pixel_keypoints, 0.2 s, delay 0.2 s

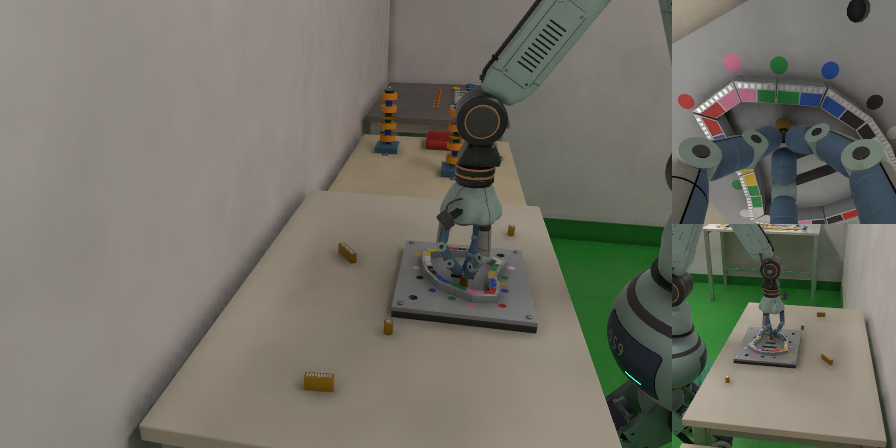R 214 72 909, 0 92 40, -38 -37 85, 5, tips 0 -11 146, 9 5 147, -9 5 146. Base. Camera 484, 0 -92 -40

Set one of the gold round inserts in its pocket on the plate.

R634462500631567502624559498t500506500i494497499m506497499 B500500500
